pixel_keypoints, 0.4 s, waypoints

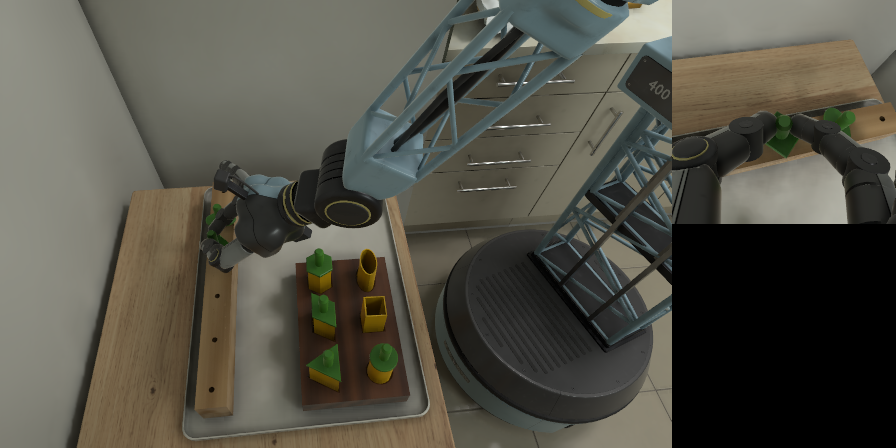R -191 19 695, -76 24 61, 17 -83 53, 8, tips 0 -17 175, 30 118 162, 0 14 177, -30 118 162. Camera 709, 2 -58 -81

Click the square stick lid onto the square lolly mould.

R435439392377487403381471398t500520491i500487508m500471485r500487508
